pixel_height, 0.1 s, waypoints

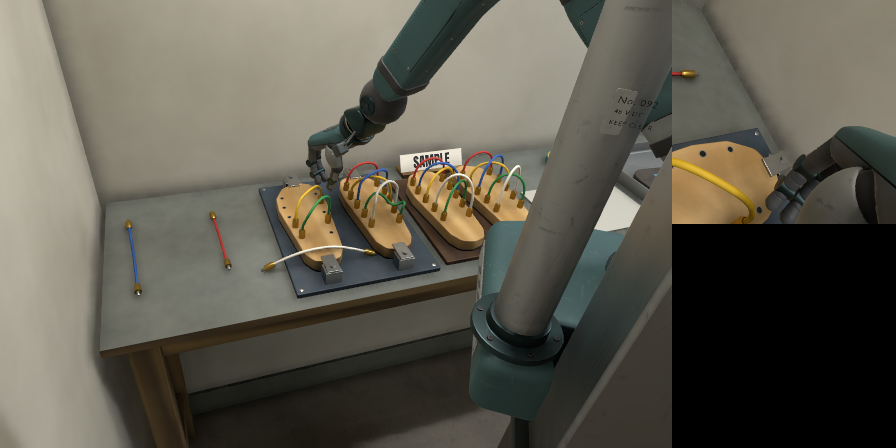R 10 538 831, 2 100 2, -69 0 73, 14, tips 15 33 125, 21 62 126, 4 61 125. Base. Camera 612, 4 61 79, 100 -6 0

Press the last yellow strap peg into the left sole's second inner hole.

R329163106500498501509t500495500i500503500m500504500 B500500500
